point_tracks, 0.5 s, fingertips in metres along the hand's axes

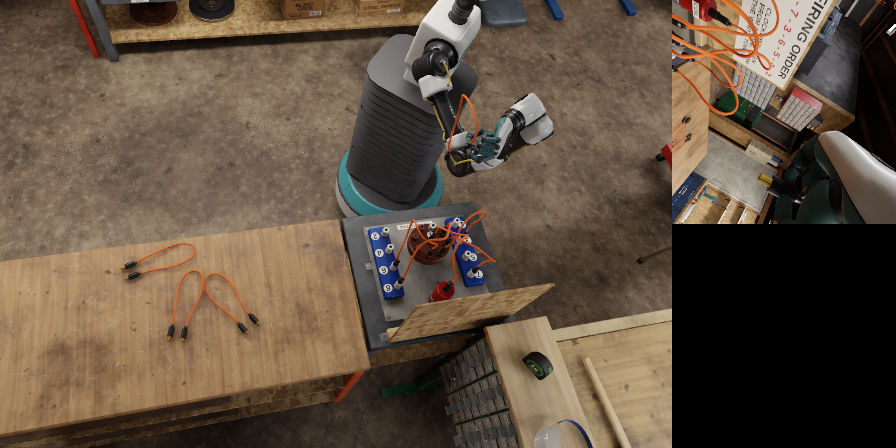R 358 -215 1393, -100 6 3, 4 89 -45, 2, tips 17 36 105, 18 60 108, 7 45 62, -10 43 55, -22 42 51. Base. Camera 2387, 10 -45 -89
0: (506.6, 142.9, 1.389)
1: (462.7, 142.6, 1.398)
2: (463.9, 149.1, 1.388)
3 thumb: (0.017, 0.036, 0.105)
4 index: (0.018, 0.060, 0.108)
5 middle: (0.007, 0.045, 0.062)
6 ring: (-0.010, 0.043, 0.055)
7 little: (-0.022, 0.042, 0.051)
base: (0.000, 0.000, 0.000)

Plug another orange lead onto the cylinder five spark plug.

0: (507.4, 142.5, 1.389)
1: (463.6, 142.4, 1.397)
2: (464.7, 148.3, 1.388)
3 thumb: (0.020, 0.062, 0.088)
4 index: (0.026, 0.028, 0.077)
6 ring: (-0.011, 0.042, 0.056)
